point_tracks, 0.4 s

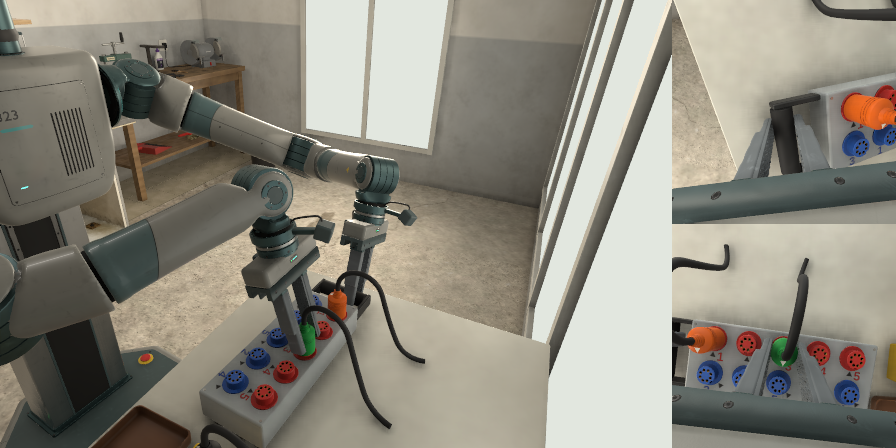R -51 186 700, 21 90 38, -49 43 -76, 34. L 35 152 891, -18 96 20, -45 10 -89, 30. Camera 587, 3 -88 -48
0: (285.3, 274.1, 0.654)
1: (312.4, 326.4, 0.721)
2: (294.5, 347.2, 0.680)
10: (362.7, 241.1, 0.867)
11: (346.5, 298.9, 0.869)
12: (356.4, 292.9, 0.913)

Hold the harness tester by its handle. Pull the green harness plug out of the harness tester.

0: (285.9, 270.1, 0.655)
1: (310.1, 326.1, 0.715)
2: (295.6, 342.4, 0.681)
10: (362.7, 241.4, 0.867)
11: (349.3, 297.2, 0.883)
12: (353.3, 294.7, 0.901)
